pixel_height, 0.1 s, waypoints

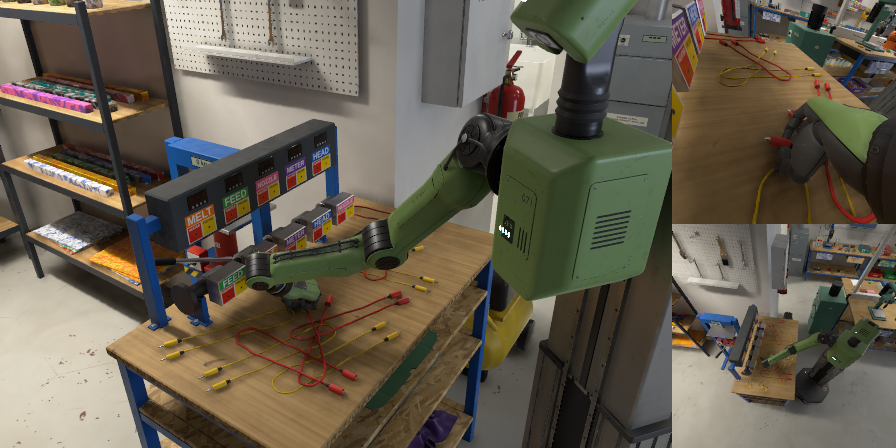R -116 849 1151, -10 94 32, 95 0 30, 2, tips 17 34 106, 20 58 108, 6 43 69, -10 40 61. Base. Camera 855, -2 47 88, 100 3 0

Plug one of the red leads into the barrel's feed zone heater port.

R302300025499471505498t502514492i501484490m500500497r500500497 B501500500
